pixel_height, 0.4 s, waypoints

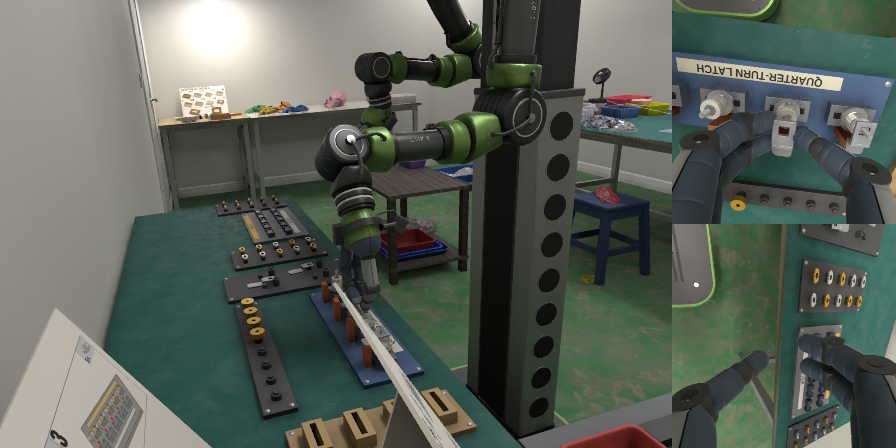R 52 260 1296, -42 88 -22, -78 -48 -40, 26, tips 0 -22 145, 12 21 147, -12 21 147. L 20 374 742, -1 100 4, 32 5 -95, 14, tips 0 16 145, 12 -15 147, -12 -16 147. Base. Camera 450, -2 31 95, 100 6 0

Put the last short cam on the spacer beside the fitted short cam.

R361160190500500500499i500500500m500500500 L361297074500500500486t500489496i500510497m500509497 B500500500
